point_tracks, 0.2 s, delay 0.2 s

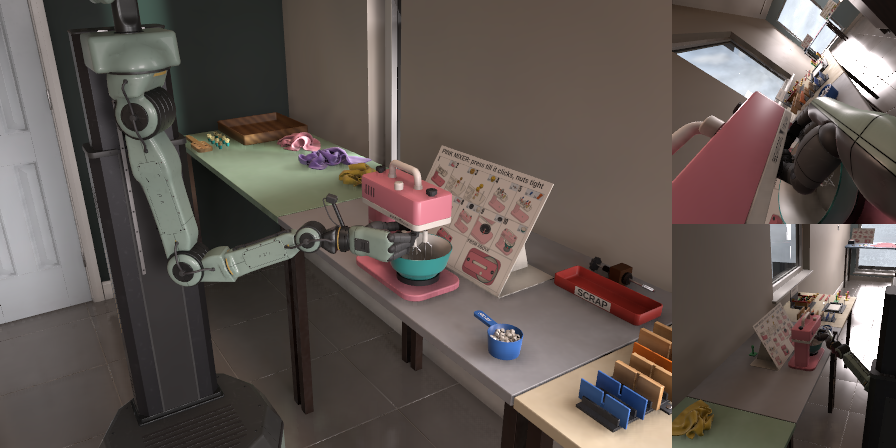R 196 11 1497, 91 -23 36, 42 39 -82, 0, tips 20 45 129, 25 63 131, 8 54 76, -13 52 67. Base. Camera 1549, -3 -92 -39
0: (371.5, 238.8, 1.454)
1: (412.3, 225.7, 1.506)
2: (416.6, 228.9, 1.489)
3: (0.020, 0.045, 0.129)
4: (0.025, 0.063, 0.131)
5: (0.008, 0.054, 0.076)
6: (-0.013, 0.052, 0.067)
base: (0.000, 0.000, 0.000)

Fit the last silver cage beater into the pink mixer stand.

0: (371.1, 237.7, 1.454)
1: (411.9, 223.6, 1.504)
2: (416.3, 226.8, 1.487)
3: (0.024, 0.051, 0.126)
4: (0.026, 0.056, 0.127)
